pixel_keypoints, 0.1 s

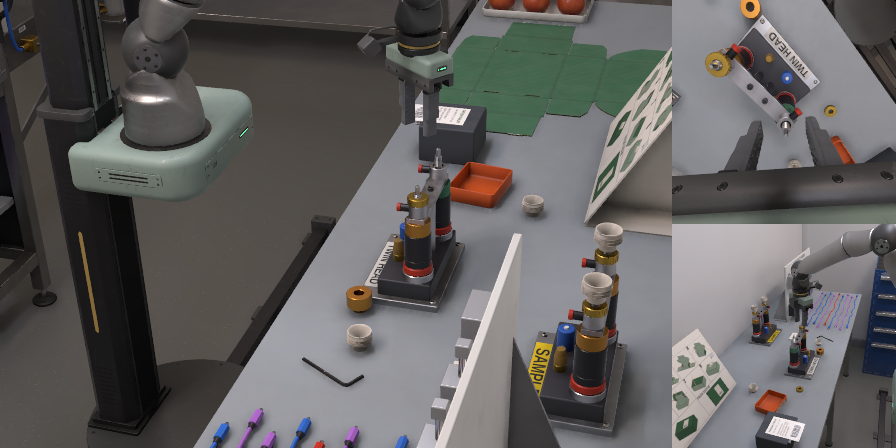R 129 -159 1740, 4 86 50, -55 -40 73, 44. Base. Camera 999, -4 -86 -50

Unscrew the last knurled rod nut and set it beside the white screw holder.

R580264475585389473576361478 B500500500
